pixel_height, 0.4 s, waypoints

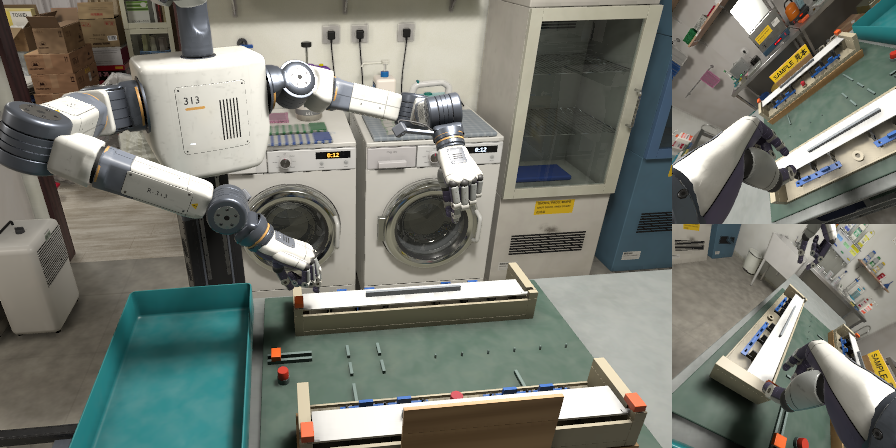R -82 595 843, 5 100 1, 99 -5 11, 15, tips 33 33 124, 15 82 127, 6 43 84, -10 39 71, -21 39 61. L 236 503 972, 6 99 -10, -15 11 98, 7, tips 15 -31 124, 15 -62 125, 6 -43 74, -10 -40 66, -22 -39 59. Camera 717, -1 47 88, 100 1 0

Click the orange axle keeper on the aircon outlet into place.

R297287121500500500511t525571450i511557475m499605523r493600532l480578530 L451213214500500500501t500501500i500500499m500500500r500500500l500500500
